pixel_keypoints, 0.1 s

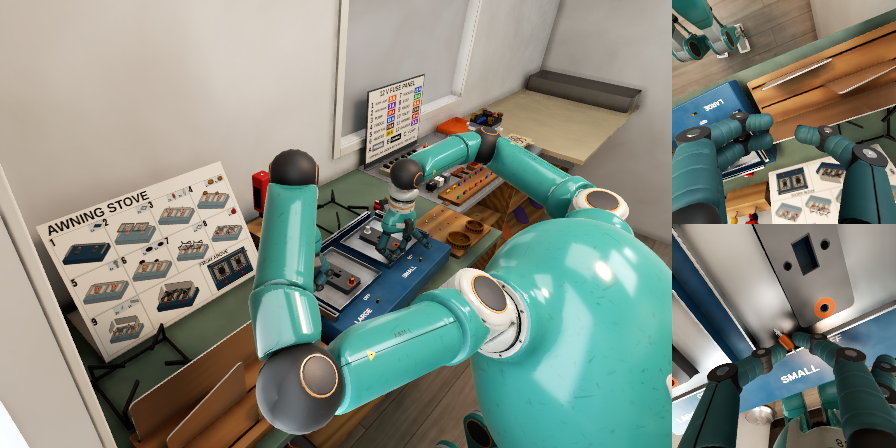R 144 83 1103, -5 83 56, 88 -23 42, 48, tips 0 -6 141, 12 17 146, -12 102 130. L -72 122 767, -5 83 55, -90 20 -38, 20, tips 0 19 129, 12 -18 131, -12 -18 131. Base. Camera 752, 5 -83 -55

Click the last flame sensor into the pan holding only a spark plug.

R562488500547552503565543498t500504497i500497499m500501499 L458519500446607499470596501t500500500i500500500m500500500 B500500500
